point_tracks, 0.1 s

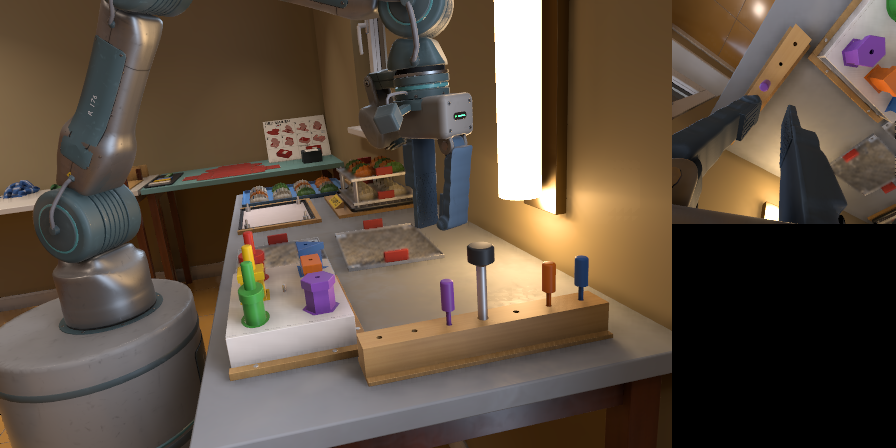R 118 -9 597, 11 96 26, -51 -17 84, 30. Base. Camera 336, -11 -96 -26
0: (422.5, 119.5, 0.565)
1: (442.1, 219.5, 0.576)
2: (415.4, 213.1, 0.617)
base: (0.000, 0.000, 0.000)

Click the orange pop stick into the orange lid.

0: (468.6, 115.8, 0.560)
1: (488.4, 216.5, 0.571)
2: (457.9, 210.5, 0.613)
